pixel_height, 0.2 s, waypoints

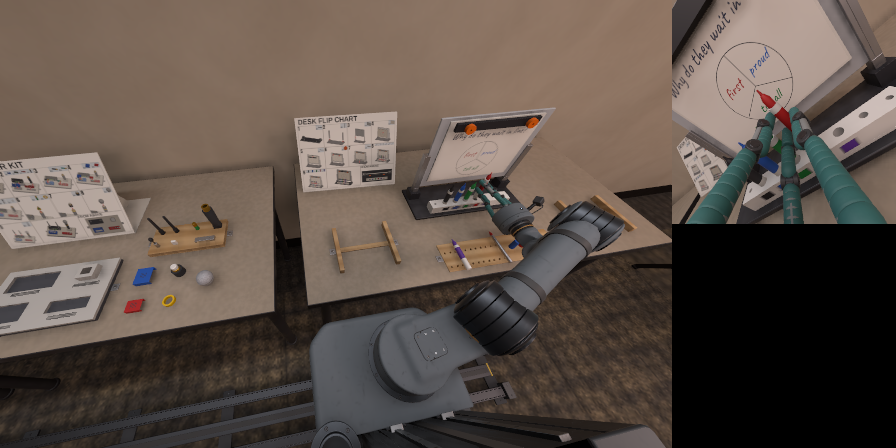R 563 611 648, -18 4 98, 98 1 18, 26. Base. Camera 733, 0 79 61, 100 0 0

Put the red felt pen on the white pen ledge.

R482187115500500500492
